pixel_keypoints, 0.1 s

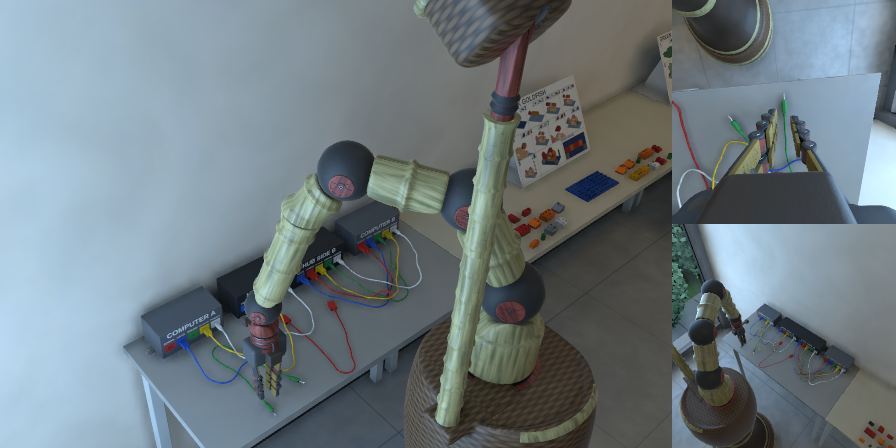R -168 397 1713, -4 79 61, -79 35 -50, 21. Base. Camera 1423, 3 -79 -61

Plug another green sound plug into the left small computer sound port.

R429701507 B500500500
